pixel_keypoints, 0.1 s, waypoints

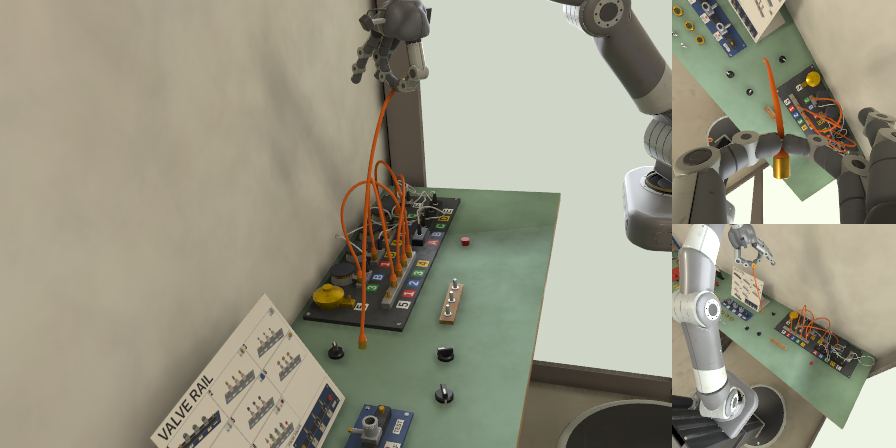R 120 -277 1350, -6 85 52, -55 -46 70, 0, tips 0 -15 159, 30 95 177, 0 8 162, -30 94 176. Base. Camera 1019, -12 -88 -46

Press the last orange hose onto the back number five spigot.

R582210456579302464574300460t500526479i500499500m500459462r500499500 B500500500
